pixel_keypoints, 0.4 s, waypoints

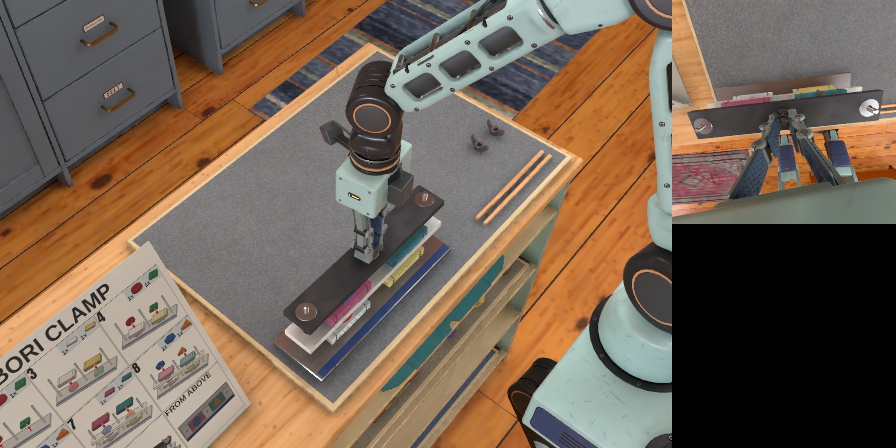R 48 28 1139, -1 62 79, 54 -66 52, 16. Base. Camera 1064, 0 -62 -79

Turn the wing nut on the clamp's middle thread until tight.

R535445499526532504537522494 B500500500
